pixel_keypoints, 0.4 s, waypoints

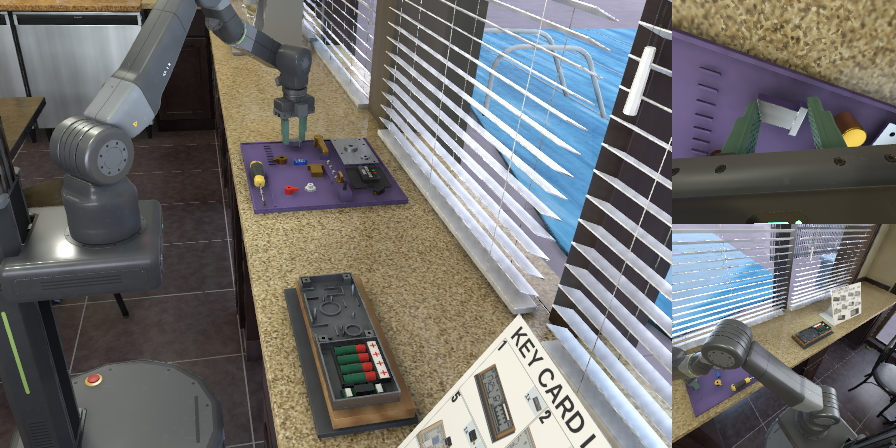R -122 -249 1663, -5 86 51, 80 -27 54, 45. Base. Camera 1544, 5 -86 -51

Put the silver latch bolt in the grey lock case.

R458296465450362468466356465 B500500500
